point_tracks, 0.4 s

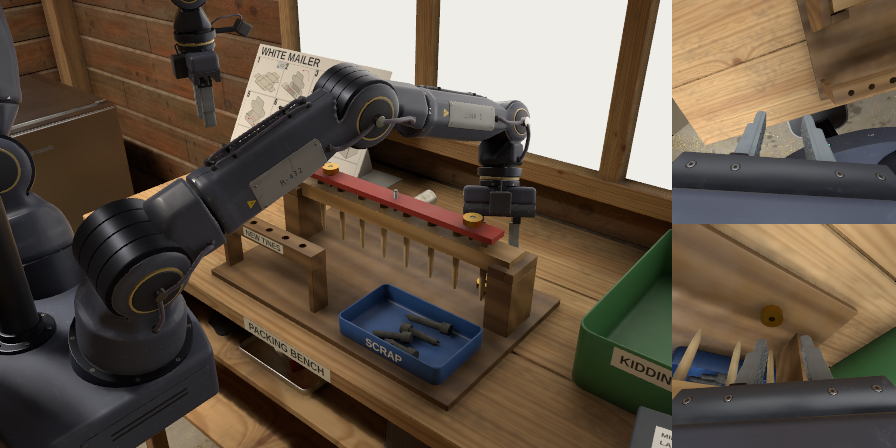R 262 60 1070, -2 100 8, 99 4 -16, 38. L -233 -195 1180, 4 87 48, 39 43 -81, 40. Base. Camera 1492, -4 -87 -48
0: (498.1, 185.9, 1.061)
1: (476.8, 258.6, 1.074)
2: (513.2, 260.2, 1.065)
10: (195.9, 47.8, 1.122)
11: (209.5, 119.7, 1.155)
12: (201.8, 109.8, 1.204)
base: (0.000, 0.000, 0.000)

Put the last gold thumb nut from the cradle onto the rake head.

0: (498.6, 189.2, 1.063)
1: (476.8, 261.5, 1.077)
2: (513.1, 263.4, 1.068)
10: (195.9, 47.8, 1.121)
11: (209.5, 119.7, 1.155)
12: (201.8, 109.8, 1.204)
